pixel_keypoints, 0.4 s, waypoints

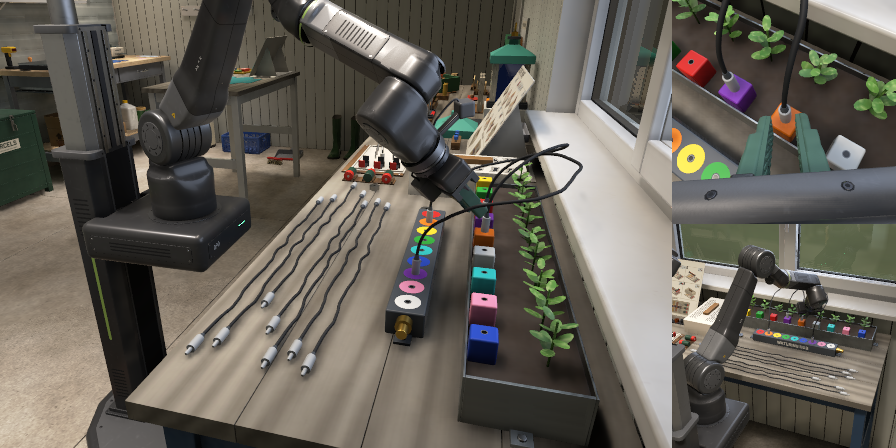R 223 -28 806, 66 55 51, 36 36 -86, 19. Base. Camera 1278, -1 -92 -39

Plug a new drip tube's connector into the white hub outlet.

R567271396575382410594390411 B500500500
